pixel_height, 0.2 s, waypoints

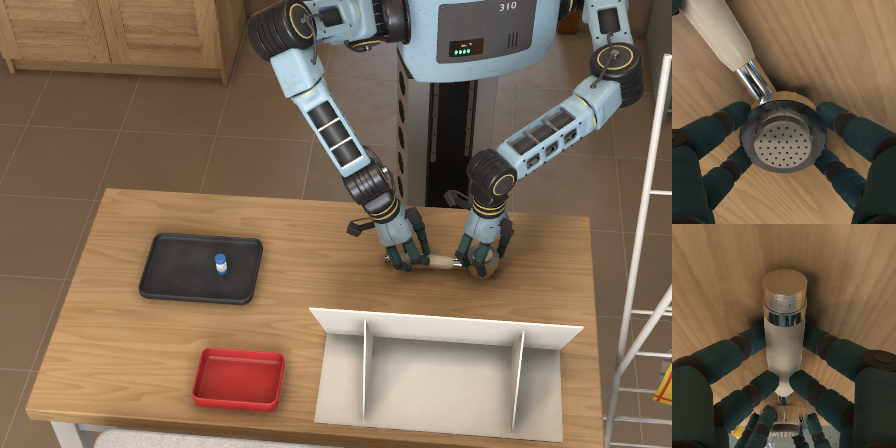R 104 1538 1337, 43 90 -5, 11 0 99, 18, tips 19 -16 130, 19 17 130, -19 12 129, -19 -12 128. L 229 1523 1321, 0 100 0, 63 0 78, 43, tips 19 29 130, 19 -30 131, -19 -29 131, -19 28 131. Base. Camera 1562, -2 73 68, 100 3 0

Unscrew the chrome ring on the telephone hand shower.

R416256024500500501485t500530482i501456463m501466477r501533479 L482256040500390500486t499470488i500546476m500544478r500457478 B500500500
